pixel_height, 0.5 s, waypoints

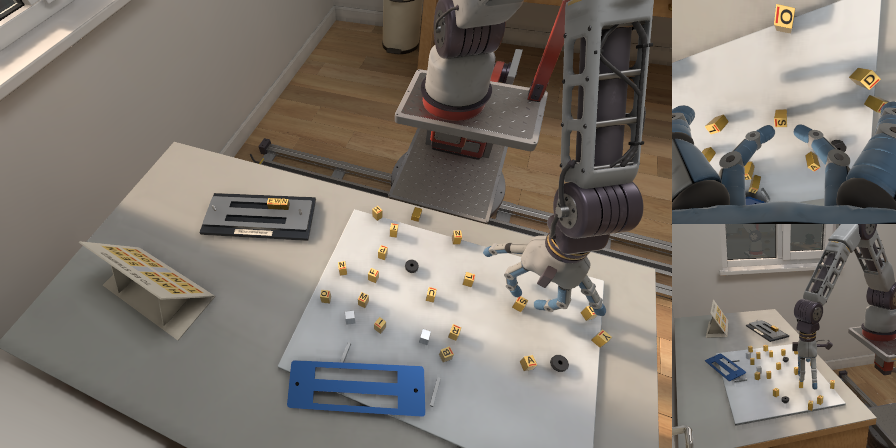R 303 696 322, -1 100 1, 79 1 -61, 126, tips 18 -98 131, 18 104 128, -18 19 147, -18 -19 147. Camera 758, -7 82 57, 100 8 0

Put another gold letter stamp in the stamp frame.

R529289054500499500500i500500501m500499501r500500501
